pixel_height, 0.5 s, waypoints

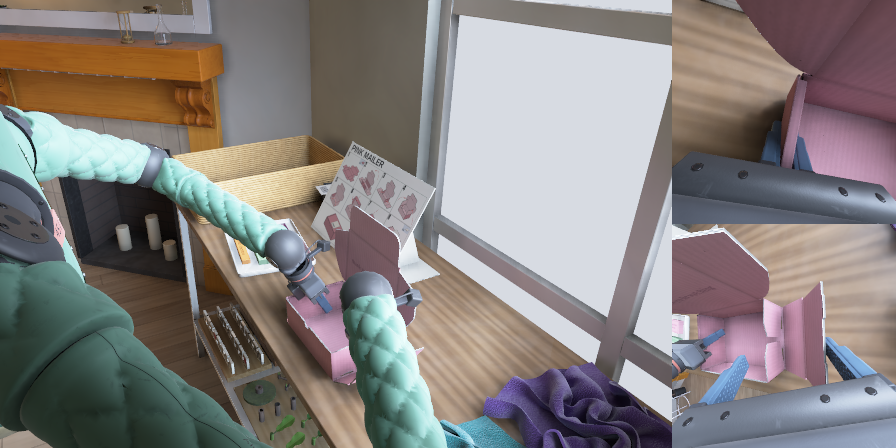R 70 675 839, 10 85 52, 58 37 -72, 103. L -27 775 1105, 42 88 23, 48 0 -88, 9. Base. Camera 796, 0 45 89, 100 0 0

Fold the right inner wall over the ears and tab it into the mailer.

R353310145480511485457 L324309008502500497498 B500500500
